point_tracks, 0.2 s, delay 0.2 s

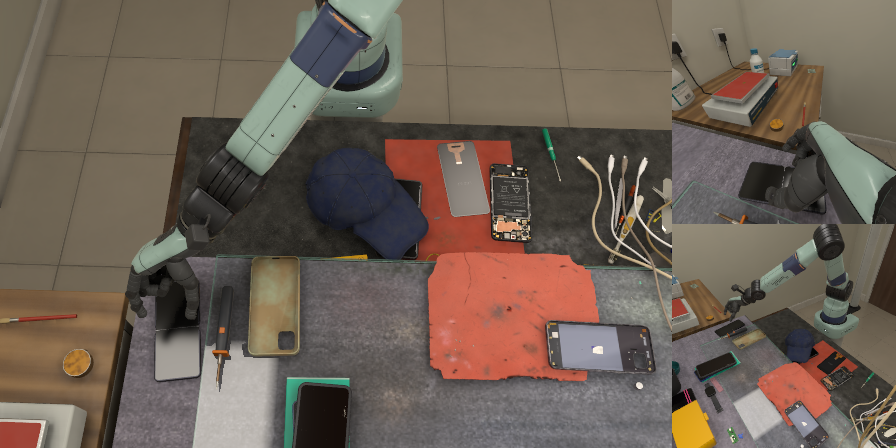R -252 128 935, 0 89 45, -100 -2 4, 37, tips 15 11 125, 15 83 125, 6 43 75, -10 40 67, -21 39 60. Camera 975, 0 -44 -90
0: (154.0, 237.5, 0.881)
1: (183.9, 309.6, 0.933)
2: (145.6, 308.7, 0.936)
3: (0.015, 0.011, 0.125)
4: (0.015, 0.083, 0.125)
5: (0.006, 0.043, 0.075)
6: (-0.010, 0.040, 0.067)
7: (-0.021, 0.039, 0.060)

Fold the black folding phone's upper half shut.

0: (155.6, 271.4, 0.899)
1: (190.3, 335.5, 0.959)
2: (152.3, 339.4, 0.956)
3: (0.015, 0.011, 0.124)
7: (-0.021, 0.039, 0.059)
